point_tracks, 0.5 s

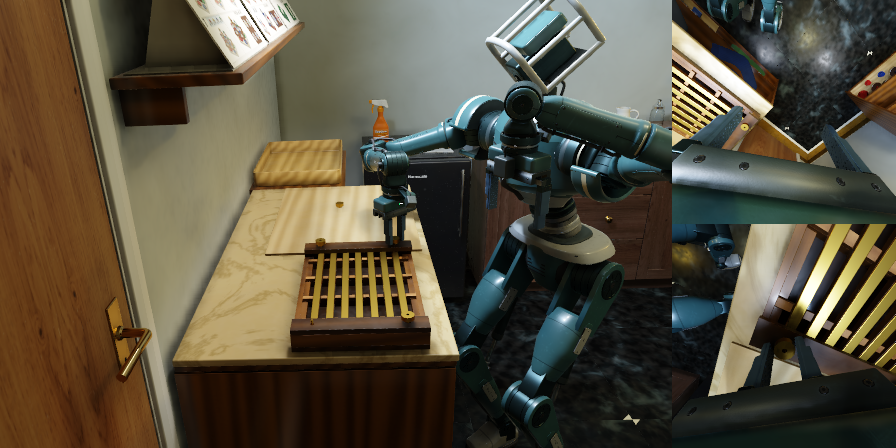R 159 37 1506, 5 92 40, -81 27 -53, 31. L 336 -23 1054, 5 92 39, 48 32 -82, 110. Base. Camera 708, -4 -92 -39
0: (393.7, 195.1, 1.458)
1: (400.9, 234.2, 1.519)
2: (386.7, 239.5, 1.492)
10: (518.3, 149.2, 1.007)
11: (540.2, 222.0, 1.001)
12: (489.1, 200.9, 1.107)
base: (0.000, 0.000, 0.000)

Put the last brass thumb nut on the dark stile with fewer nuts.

0: (393.7, 188.4, 1.451)
1: (401.7, 227.6, 1.514)
2: (385.6, 233.5, 1.483)
10: (518.4, 149.1, 1.006)
11: (540.2, 221.9, 1.001)
12: (489.1, 200.8, 1.107)
